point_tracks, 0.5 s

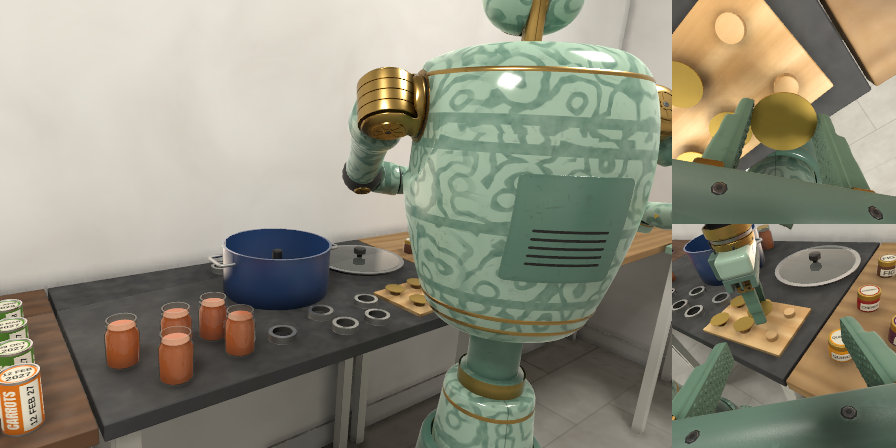R 545 15 1239, -94 17 30, 26 -23 94, 90. L 329 97 1260, -6 97 26, 97 12 -23, 50. Base. Camera 479, 6 -97 -25
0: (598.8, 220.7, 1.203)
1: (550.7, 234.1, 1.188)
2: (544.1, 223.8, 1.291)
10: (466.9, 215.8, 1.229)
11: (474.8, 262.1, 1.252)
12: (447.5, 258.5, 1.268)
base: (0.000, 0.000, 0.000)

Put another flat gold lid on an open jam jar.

10: (470.1, 191.6, 1.215)
11: (476.0, 238.8, 1.238)
12: (452.2, 235.9, 1.252)
